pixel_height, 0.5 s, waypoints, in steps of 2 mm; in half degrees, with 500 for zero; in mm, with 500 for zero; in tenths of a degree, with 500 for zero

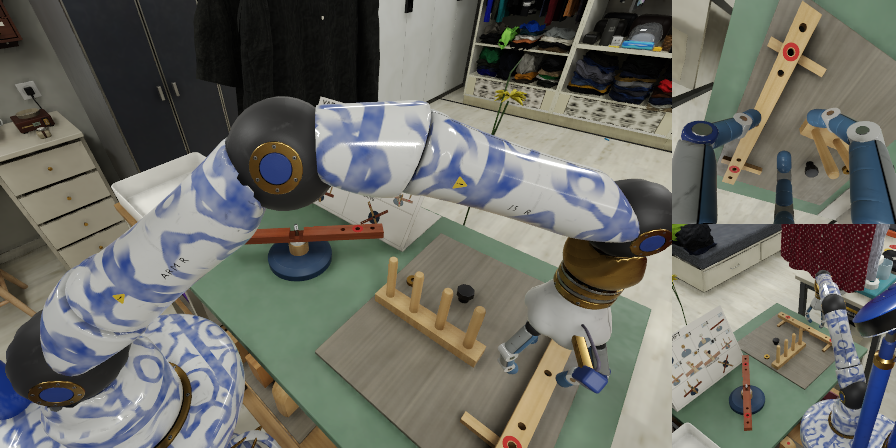R 264 458 252, -1 100 0, -69 -1 73, 57, tips 0 -36 147, 32 18 147, -32 19 147. Base. Camera 1419, -2 63 78, 100 4 0

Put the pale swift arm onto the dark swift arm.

R533390447500494498501t500500500i500500500m500500500 B500500500
